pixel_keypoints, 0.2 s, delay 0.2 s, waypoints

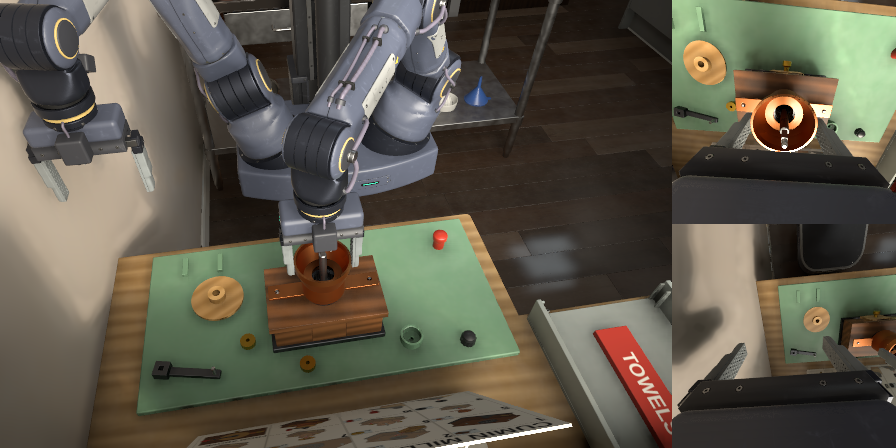R -330 -54 705, 1 67 74, 99 -13 11, 110. L -20 57 754, 0 67 74, 99 -12 10, 87. Base. Camera 758, 0 -68 -74

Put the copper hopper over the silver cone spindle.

R237338500223450500317435500 L483480512516555509454566511 B500500500
